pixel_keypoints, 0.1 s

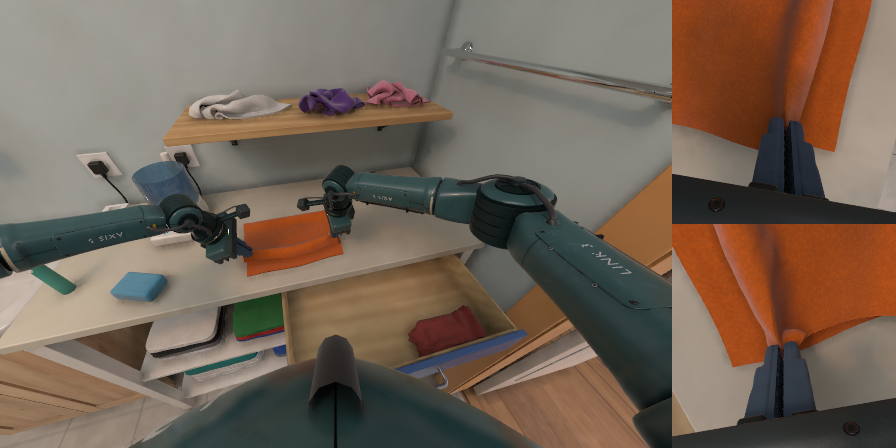R -5 26 663, -7 55 83, -26 -82 52, 3. L -243 75 611, 27 46 85, 24 82 -52, 3. Base. Head 0 43. Camera 1404, 0 -73 -68

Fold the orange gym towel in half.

R501477499499520495496507502 L379514497411549493410534500 B500500500
